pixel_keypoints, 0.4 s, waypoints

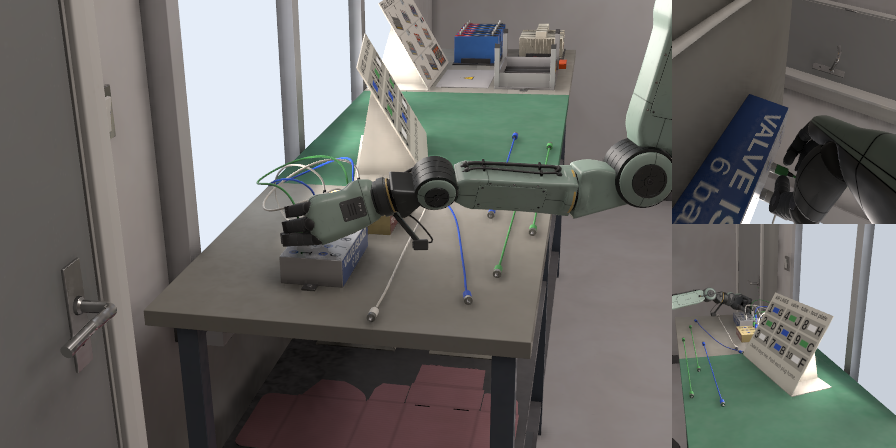R -70 13 1685, -66 13 74, -70 27 -67, 8, tips 22 37 129, 23 76 131, 8 52 89, -13 48 79. Base. Camera 673, -4 -94 -35

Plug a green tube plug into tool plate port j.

R515480485474493485464498487t500500500i500500500m500500500r500500500
